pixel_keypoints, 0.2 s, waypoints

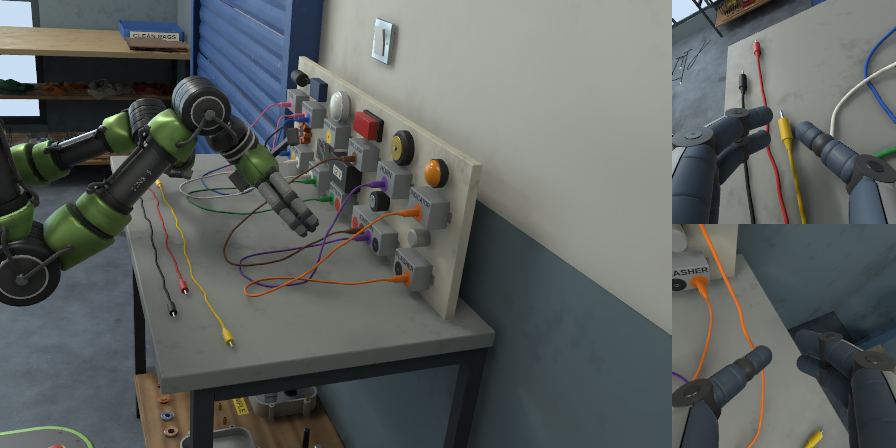R -47 -2 1051, 65 76 -6, -7 -2 -100, 19, tips 0 -19 145, 12 18 146, -12 18 147. L -388 -123 1542, -40 20 90, 87 40 30, 19, tips 0 19 146, 12 -18 146, -12 -18 147. Base. Camera 580, 9 -91 -39

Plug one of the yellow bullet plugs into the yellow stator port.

R412429515454524490442521489t500500500i500500500m500500500 L338395500336422499322413501t500500500i500501500m500500500 B500500500
